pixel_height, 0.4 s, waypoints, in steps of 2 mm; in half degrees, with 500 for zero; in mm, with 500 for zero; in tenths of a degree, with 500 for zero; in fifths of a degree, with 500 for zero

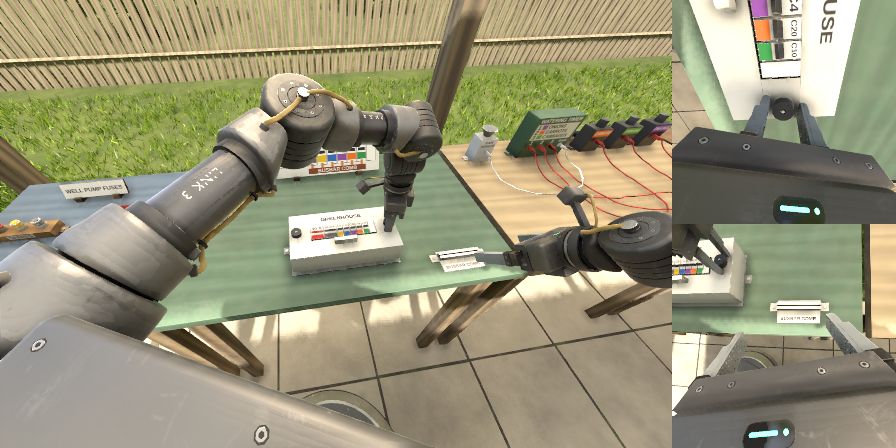R 351 418 298, -22 79 57, 93 0 37, 110. L 147 512 455, 0 100 0, 13 0 99, 37. Base. Head 16 49. Camera 1453, 0 75 66, 100 0 0

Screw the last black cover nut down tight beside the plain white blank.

R503247518 L387221471500409500500 B500500500 E499500
